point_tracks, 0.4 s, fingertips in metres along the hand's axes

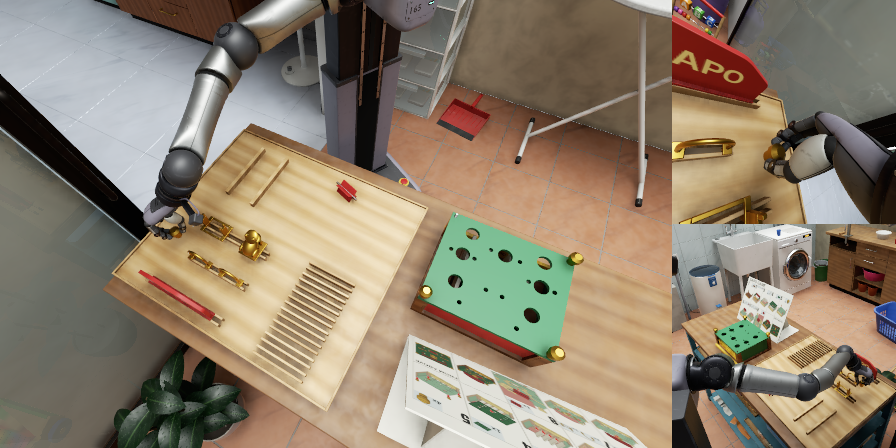R -370 17 766, 3 49 87, -96 25 -10, 18, tips 12 22 104, 21 51 106, 5 53 105, -9 34 50. Base. Camera 748, -3 -48 -88
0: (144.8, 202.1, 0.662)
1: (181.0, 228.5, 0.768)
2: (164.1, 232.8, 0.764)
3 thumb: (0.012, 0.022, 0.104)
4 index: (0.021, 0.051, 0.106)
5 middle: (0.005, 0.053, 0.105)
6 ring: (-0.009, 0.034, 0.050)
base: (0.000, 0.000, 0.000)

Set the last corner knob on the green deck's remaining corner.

0: (174.5, 185.9, 0.619)
1: (204.6, 216.7, 0.725)
2: (194.2, 220.2, 0.722)
3 thumb: (0.014, 0.039, 0.099)
4 index: (0.019, 0.042, 0.103)
5 middle: (0.005, 0.047, 0.103)
6 ring: (-0.009, 0.036, 0.047)
